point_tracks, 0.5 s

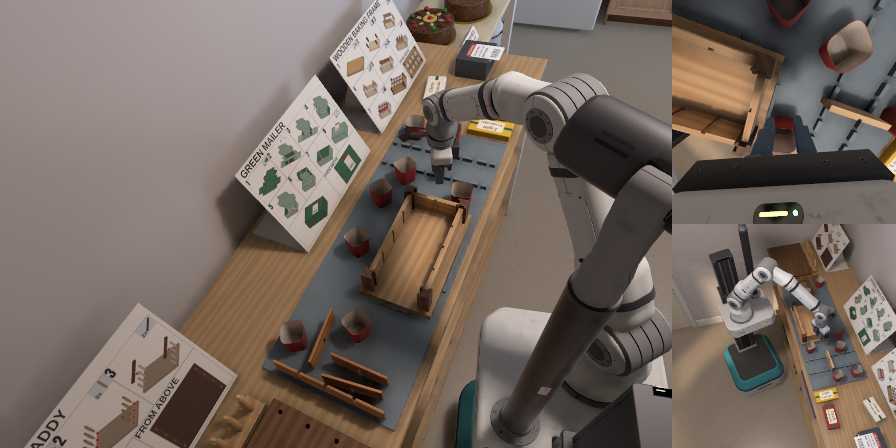R 273 -129 1204, 15 60 79, 5 -80 60, 25. Base. Camera 1033, -15 -60 -79
0: (439.5, 140.6, 1.109)
1: (438.7, 180.5, 1.190)
2: (437.3, 168.0, 1.217)
base: (0.000, 0.000, 0.000)

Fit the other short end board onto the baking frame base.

0: (444.4, 117.6, 1.184)
1: (449.3, 154.2, 1.267)
2: (435.8, 148.0, 1.289)
